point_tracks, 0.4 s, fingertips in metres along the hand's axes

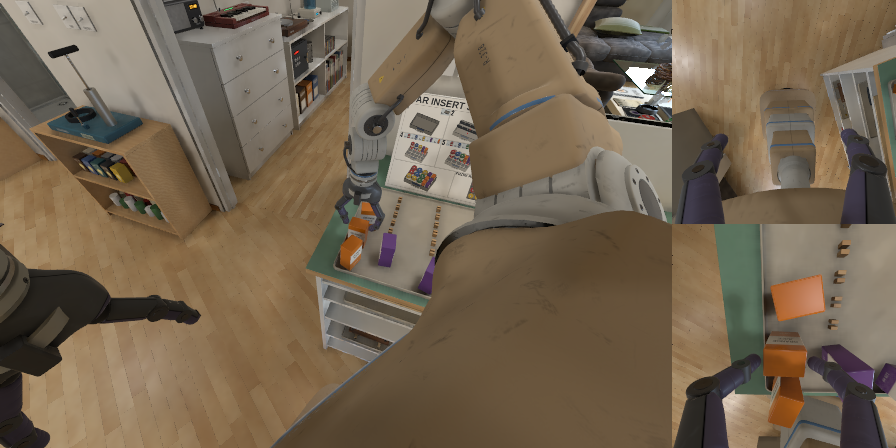R 60 -3 700, 0 66 75, 93 27 -24, 54, tips 0 -35 146, 0 35 147. L -218 148 268, 0 67 74, 64 -57 51, 126, tips 0 75 146, 0 -74 147. Base. Head -50 48. Camera 609, 0 -67 -75
0: (361.2, 187.3, 0.610)
1: (344.6, 218.3, 0.709)
2: (371.2, 225.9, 0.691)
3 thumb: (0.000, -0.035, 0.146)
4 index: (0.000, 0.035, 0.147)
10: (12.9, 322.7, 0.179)
11: (186.9, 314.9, 0.306)
12: (31.2, 440.0, 0.231)
13 thumb: (0.000, 0.075, 0.146)
14 index: (0.000, -0.074, 0.147)
base: (0.000, 0.000, 0.000)
head: (-0.872, 0.838)

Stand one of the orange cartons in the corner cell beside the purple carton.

0: (361.3, 187.1, 0.610)
1: (346.6, 218.7, 0.707)
2: (369.1, 225.2, 0.692)
3 thumb: (0.000, -0.028, 0.145)
4 index: (0.000, 0.030, 0.147)
10: (13.0, 322.6, 0.179)
11: (186.9, 314.8, 0.306)
12: (31.2, 439.8, 0.231)
